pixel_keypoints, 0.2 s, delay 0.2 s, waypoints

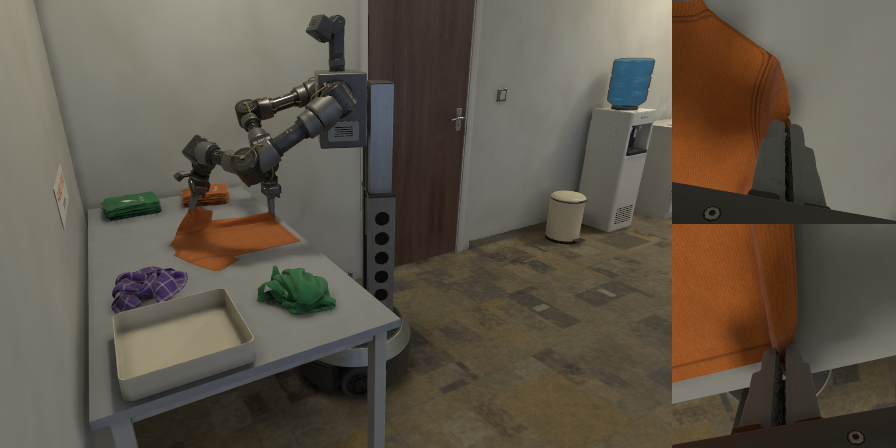R -274 -54 1912, 1 93 38, -45 -33 83, 5. L -568 -71 1771, -37 81 46, -40 -58 71, 2. Base. Camera 1454, -2 -93 -36

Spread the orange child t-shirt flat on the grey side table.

R435440490438483486435479492 L367442453360479457360481462 B500500500
